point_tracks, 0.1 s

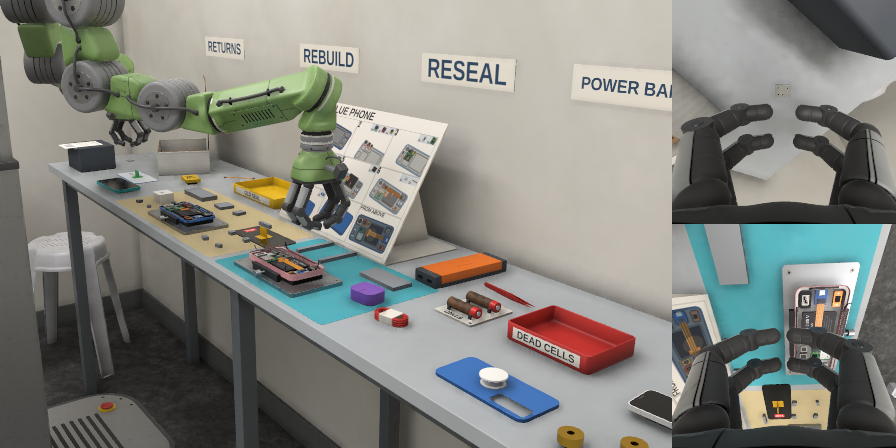R -35 7 1380, 0 96 28, -82 16 -55, 5, tips 18 -11 131, 18 11 131, -18 11 130, -18 -11 131. L -667 -256 2410, 5 91 40, -92 -11 37, 21, tips 18 19 130, 18 -19 129, -18 -19 129, -18 18 129. Base. Camera 485, 0 -96 -28
0: (315.9, 163.7, 1.346)
1: (321.7, 225.7, 1.387)
2: (310.5, 227.9, 1.373)
3: (0.018, -0.011, 0.131)
4: (0.018, 0.011, 0.131)
5: (-0.018, 0.011, 0.130)
6: (-0.018, -0.011, 0.131)
10: (124.7, 108.8, 2.362)
11: (125.6, 144.2, 2.418)
12: (136.0, 145.1, 2.403)
13: (0.018, 0.019, 0.130)
14: (0.018, -0.019, 0.129)
15: (-0.018, -0.019, 0.129)
16: (-0.018, 0.018, 0.129)
base: (0.000, 0.000, 0.000)

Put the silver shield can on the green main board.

3: (0.018, -0.010, 0.131)
10: (125.0, 110.0, 2.362)
11: (128.1, 145.2, 2.422)
12: (136.3, 146.8, 2.395)
13: (0.018, 0.020, 0.131)
14: (0.018, -0.020, 0.131)
15: (-0.018, -0.021, 0.131)
16: (-0.018, 0.021, 0.131)
